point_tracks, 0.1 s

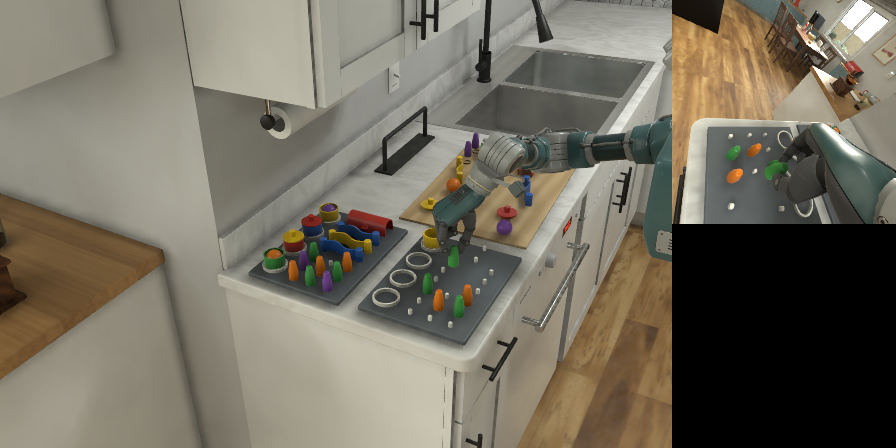R 247 54 1474, 5 85 52, -95 20 -24, 6, tips 15 32 124, 16 60 125, 6 45 63, -10 43 56, -22 41 51. Base. Camera 955, -5 -85 -52
0: (454.9, 198.6, 1.412)
1: (458.1, 247.3, 1.477)
2: (446.9, 249.8, 1.471)
3: (0.015, 0.032, 0.124)
4: (0.016, 0.060, 0.125)
5: (0.006, 0.045, 0.063)
6: (-0.010, 0.043, 0.056)
7: (-0.022, 0.041, 0.051)
base: (0.000, 0.000, 0.000)

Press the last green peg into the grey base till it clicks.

0: (443.0, 215.1, 1.380)
1: (445.2, 264.4, 1.444)
2: (436.3, 266.5, 1.439)
3: (0.016, 0.042, 0.121)
4: (0.017, 0.051, 0.122)
6: (-0.010, 0.042, 0.056)
7: (-0.021, 0.041, 0.051)
